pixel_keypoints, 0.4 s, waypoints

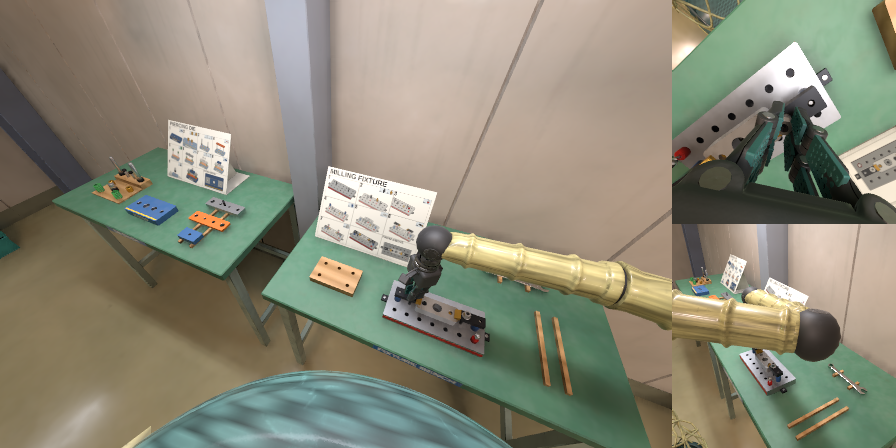R 244 212 774, 0 72 70, -23 -68 70, 12. Base. Camera 1644, 0 -71 -70

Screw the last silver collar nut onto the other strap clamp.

R586566503583608501570592504 B500500500
